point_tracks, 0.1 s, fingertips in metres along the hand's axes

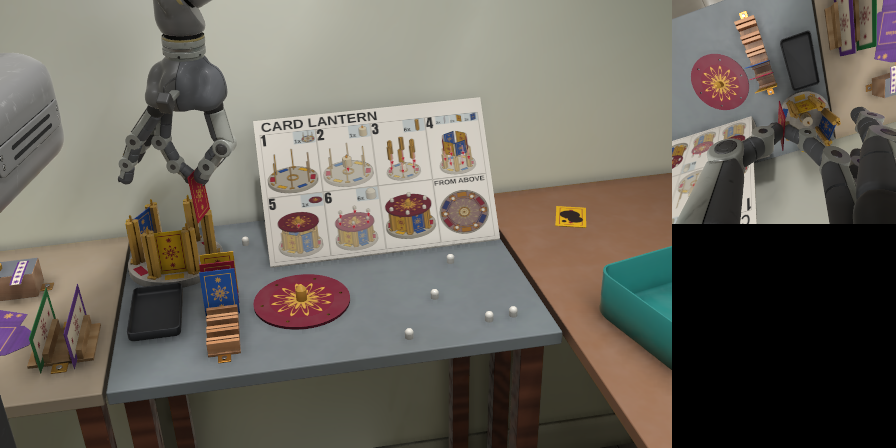R -212 -81 1240, -1 88 47, -98 -10 18, 0, tips 0 -12 175, 30 96 176, 0 8 177, -30 108 170. Camera 688, -6 -88 -46
0: (186.7, 92.0, 1.183)
1: (199.2, 169.5, 1.238)
2: (186.5, 168.2, 1.241)
3 thumb: (0.000, -0.012, 0.175)
4 index: (0.030, 0.096, 0.176)
5 middle: (0.000, 0.008, 0.177)
6 ring: (-0.030, 0.108, 0.170)

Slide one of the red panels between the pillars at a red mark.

0: (183.2, 82.5, 1.228)
1: (195.7, 157.1, 1.284)
2: (182.7, 157.8, 1.281)
3 thumb: (0.000, -0.005, 0.172)
4 index: (0.030, 0.095, 0.176)
5 middle: (0.000, -0.004, 0.171)
6 ring: (-0.030, 0.109, 0.169)
